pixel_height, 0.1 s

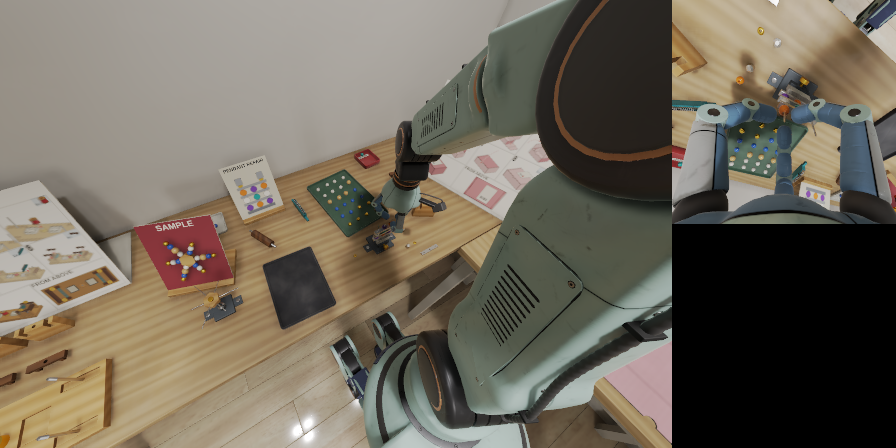R 156 504 363, 1 100 0, -88 1 -48, 19, tips 0 -18 133, 15 9 132, -15 9 133. Base. Head -28 55. Camera 605, 0 82 57, 100 0 0

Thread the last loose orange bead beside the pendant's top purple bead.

R393216114500503500501t500500500i500500500m500500500
